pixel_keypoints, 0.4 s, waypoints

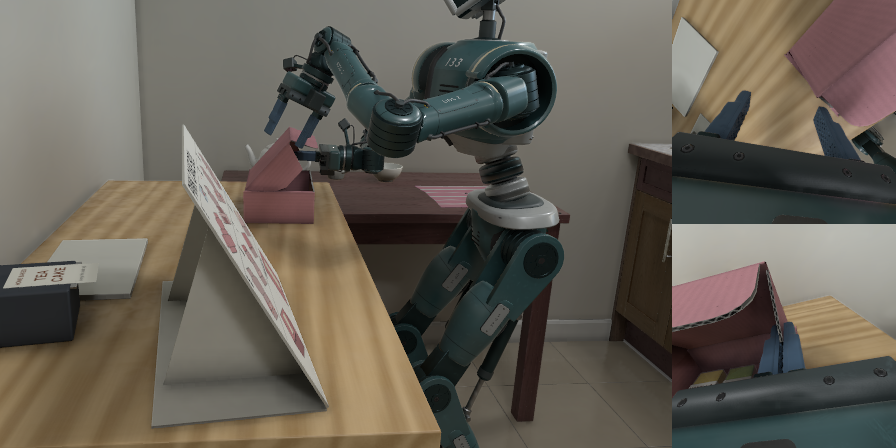R -114 -174 1612, -99 -4 -10, -8 -28 96, 2. L -106 -187 1349, -48 86 19, 71 25 66, 75. Base. Camera 405, 3 -96 -28

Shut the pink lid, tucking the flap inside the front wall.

R501400500454397502454395498 L456264536481345531434348561 B500500500
